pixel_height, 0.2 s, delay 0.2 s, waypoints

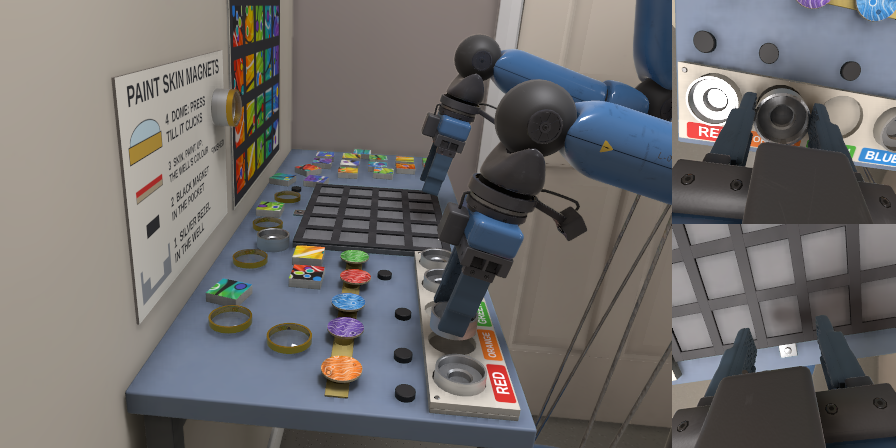R 182 290 967, -25 97 2, 9 0 100, 58. L 142 312 549, -25 97 2, 9 0 100, 51. Base. Camera 362, 1 36 93, 100 -4 0

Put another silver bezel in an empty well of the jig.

R429181071499500499500 L451312044500500500492 B499500500
